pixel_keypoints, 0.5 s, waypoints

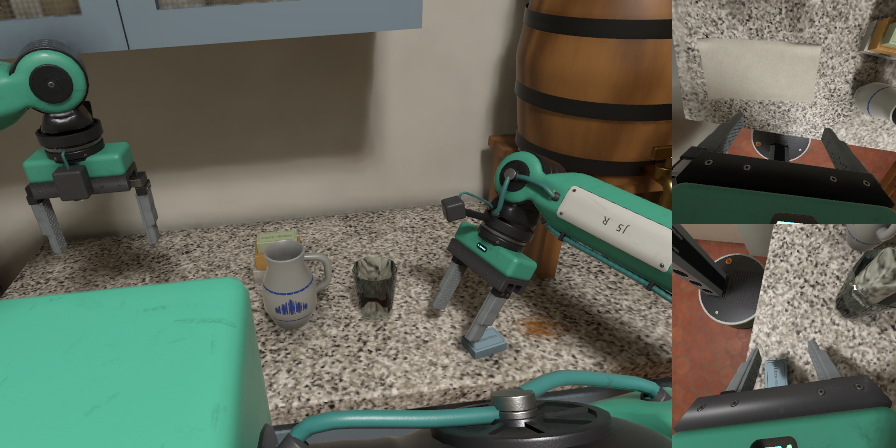R 171 129 697, -39 88 28, -43 -44 79, 66. L -301 18 649, 5 86 50, 99 -10 6, 110. Camera 527, -5 -86 -50

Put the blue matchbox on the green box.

R658531451669667492633611496 L242391500
